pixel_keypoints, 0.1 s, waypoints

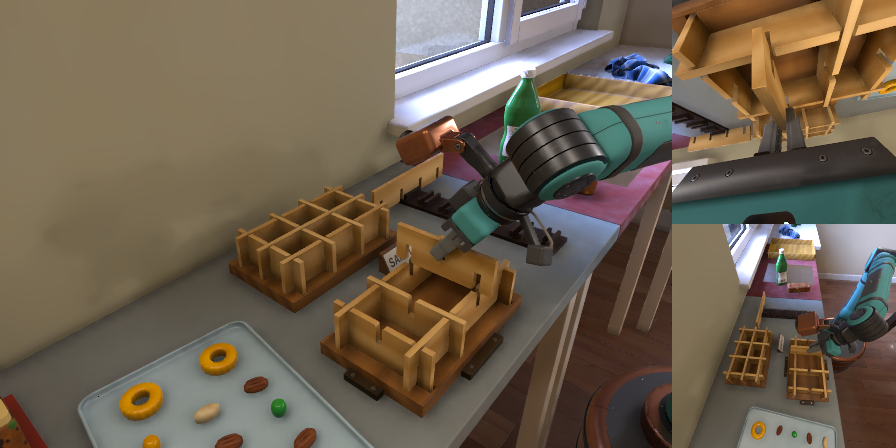R 158 37 728, -40 51 76, -67 40 -62, 8. Camera 1488, -4 -87 -50

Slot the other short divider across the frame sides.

R656478508608539503601547510
